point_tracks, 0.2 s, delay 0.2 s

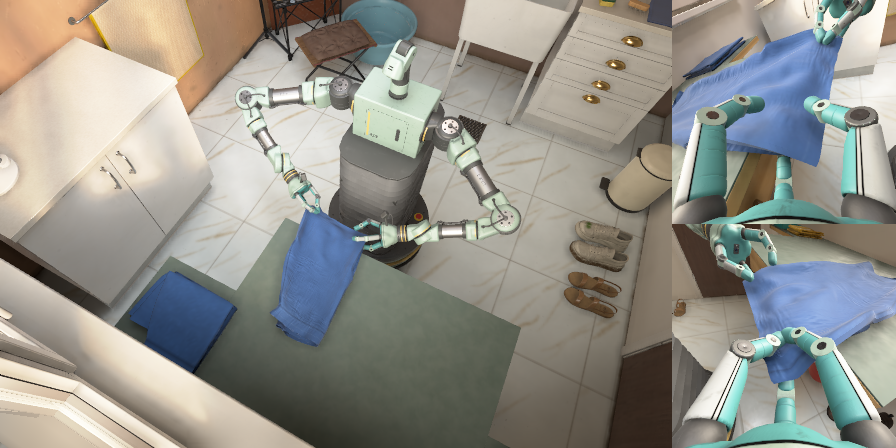R -78 -51 1601, 58 80 -14, -80 59 7, 0, tips 0 -5 147, 8 -1 147, -7 8 148. L 80 48 1545, -97 8 23, 2 -92 40, 52, tips 0 34 146, 29 -17 146, -29 -17 147. Base. Camera 2183, 0 -49 -87
0: (297.2, 185.2, 1.618)
1: (316.9, 208.3, 1.600)
2: (312.8, 211.4, 1.601)
3: (0.000, -0.005, 0.147)
4: (0.008, -0.001, 0.147)
5: (-0.007, 0.008, 0.148)
10: (388.9, 233.6, 1.517)
11: (356.6, 227.1, 1.559)
12: (356.6, 245.1, 1.530)
13: (0.000, 0.034, 0.146)
14: (0.029, -0.017, 0.146)
15: (-0.029, -0.017, 0.147)
base: (0.000, 0.000, 0.000)

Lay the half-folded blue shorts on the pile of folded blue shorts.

0: (297.2, 185.0, 1.618)
1: (321.8, 204.6, 1.598)
2: (307.9, 214.8, 1.603)
3: (0.000, 0.024, 0.125)
4: (-0.030, -0.018, 0.111)
5: (0.030, -0.018, 0.112)
10: (390.2, 233.5, 1.510)
11: (357.7, 226.5, 1.551)
12: (357.8, 245.0, 1.526)
13: (0.000, 0.034, 0.147)
14: (0.030, -0.017, 0.146)
